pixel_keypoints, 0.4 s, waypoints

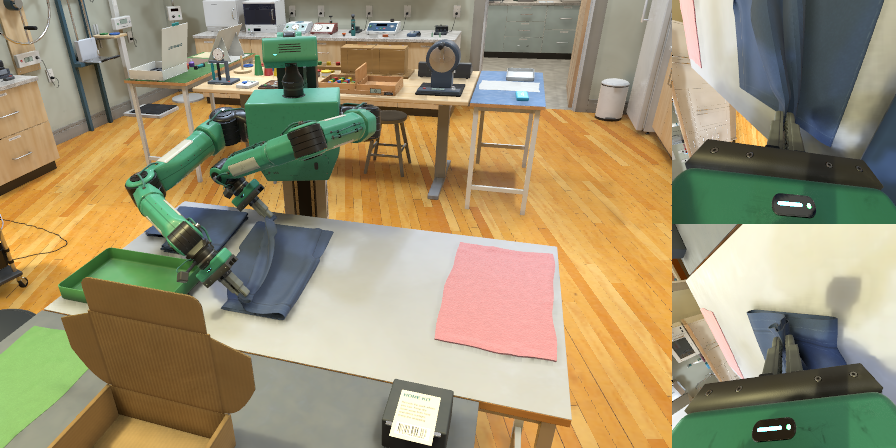R -248 183 1393, 69 70 15, -66 53 53, 6. L -230 -30 1776, 70 70 14, -65 54 53, 4. Base. Camera 854, -3 -88 -47

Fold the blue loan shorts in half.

R373557502410598499403607502 L405452504430490502433488505 B500500500
